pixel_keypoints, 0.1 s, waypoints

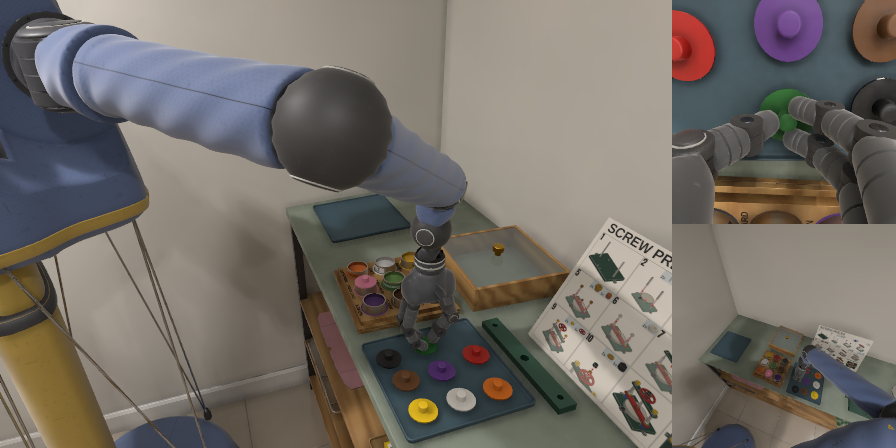R 193 241 1034, 6 88 47, -97 16 -18, 5, tips 0 -16 176, 15 13 178, -15 10 178. Camera 749, -6 -88 -47

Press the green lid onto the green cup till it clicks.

R590581492592649491584651492t500506498i500493498m500497499
